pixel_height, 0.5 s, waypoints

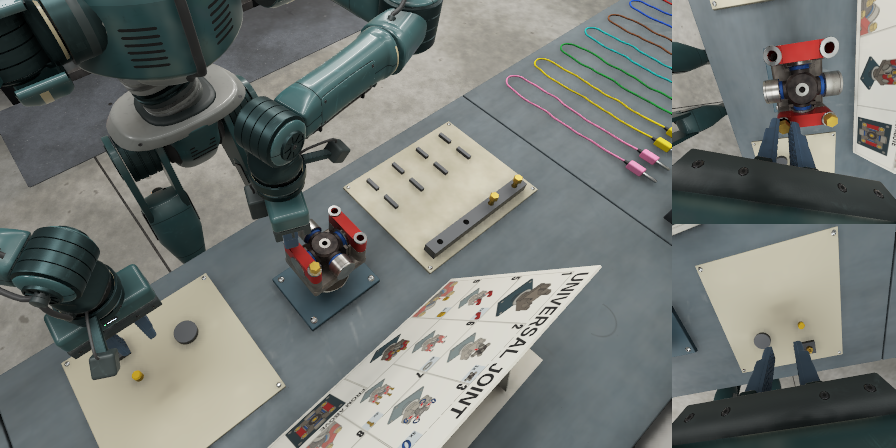R -270 599 209, 0 100 -1, -78 0 -63, 27. L -65 560 353, 2 100 0, 30 -1 -95, 15. Base. Camera 716, 1 83 55, 100 -1 0

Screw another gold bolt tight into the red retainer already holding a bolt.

R134337117 L288232156501549500497
